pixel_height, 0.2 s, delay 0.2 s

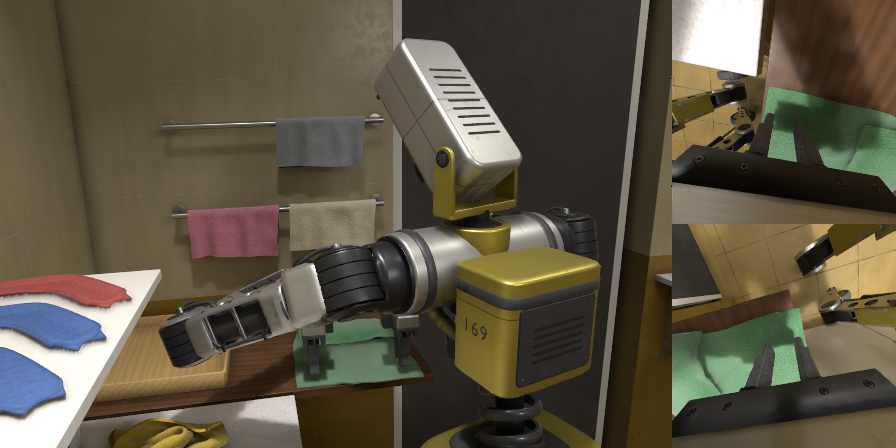R 130 533 973, 0 100 0, 13 0 -99, 28. L -66 533 949, 0 100 0, -14 0 99, 28. Base. Camera 571, -1 23 97, 100 3 0

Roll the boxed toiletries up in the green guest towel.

R402360027499499500500 L312368029500500500500 B500500500
